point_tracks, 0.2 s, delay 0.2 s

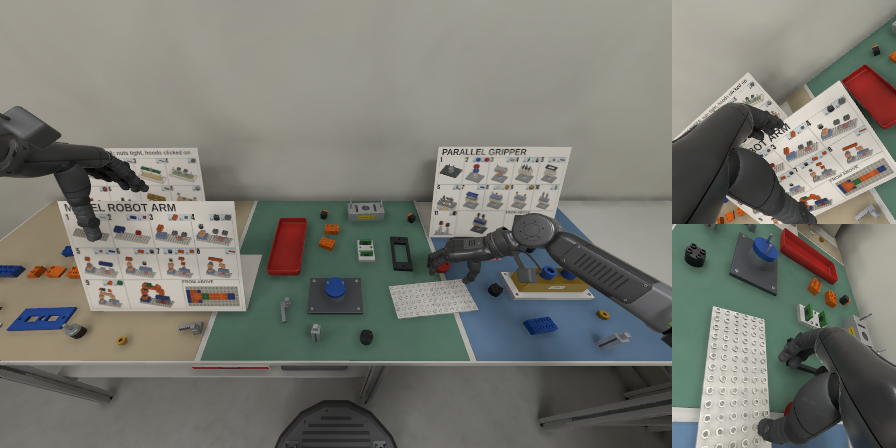R 301 135 634, 0 71 71, -93 -26 26, 68, tips 15 5 124, 23 89 126, 6 88 126, -10 40 66, -21 39 60. L -359 -28 394, 0 71 71, 0 71 -71, 96, tips 15 12 123, 21 -106 124, 4 -106 125, -13 -107 122, -28 -104 102. Base. Head 0 45. Camera 1470, 0 -71 -71
0: (466.0, 244.8, 0.549)
1: (466.2, 279.1, 0.622)
2: (431.2, 268.5, 0.645)
3: (0.015, 0.005, 0.124)
4: (0.023, 0.089, 0.126)
5: (0.006, 0.088, 0.126)
6: (-0.010, 0.040, 0.066)
7: (-0.021, 0.039, 0.060)
10: (57.7, 136.1, 0.309)
11: (92.4, 231.9, 0.353)
12: (138.1, 185.1, 0.435)
13: (0.015, 0.012, 0.123)
14: (0.021, -0.106, 0.124)
15: (0.004, -0.106, 0.125)
16: (-0.013, -0.107, 0.122)
17: (-0.028, -0.104, 0.102)
base: (0.000, 0.000, 0.000)
head: (0.001, 0.784)

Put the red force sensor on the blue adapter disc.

0: (465.0, 235.9, 0.561)
1: (465.3, 270.6, 0.635)
2: (431.0, 260.5, 0.658)
7: (-0.021, 0.039, 0.059)
10: (56.2, 136.6, 0.309)
11: (91.2, 232.3, 0.353)
12: (137.1, 185.5, 0.435)
head: (0.000, 0.784)
